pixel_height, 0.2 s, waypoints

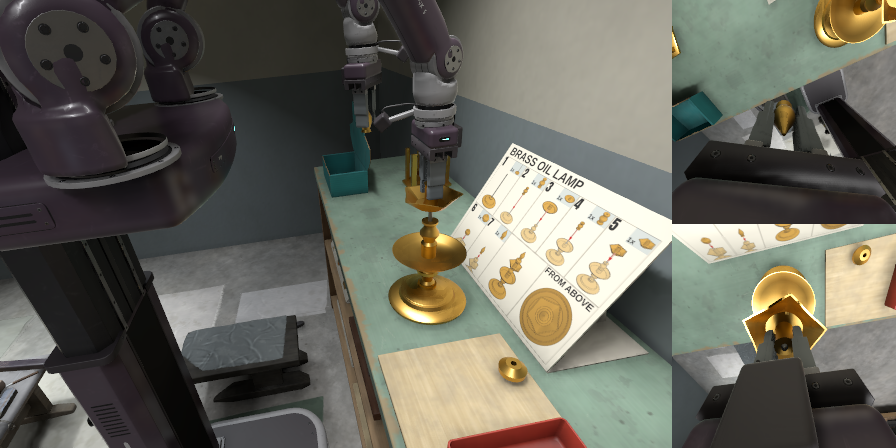R 155 286 622, 1 100 0, 14 0 -99, 25. L 52 201 841, 1 100 0, -46 0 -89, 29. Base. Camera 553, -4 49 87, 100 8 0

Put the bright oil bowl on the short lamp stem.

R430198246500500500490 L365119352500500500471 B500500500
